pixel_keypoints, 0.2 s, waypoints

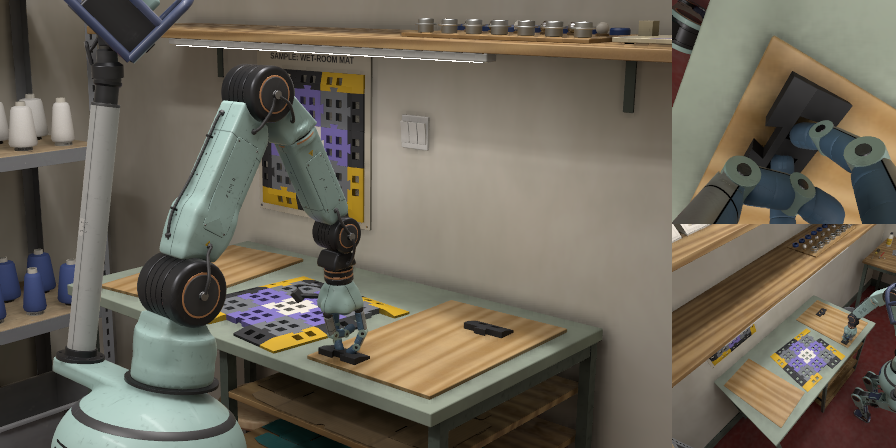R 14 258 2053, 5 96 28, 68 -24 70, 23, tips 0 28 103, 14 6 147, -13 6 147. Base. Camera 749, 0 -97 -23

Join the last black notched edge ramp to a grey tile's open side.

R503603500501687503510682497t500500499i486498493m512499494 B500500500
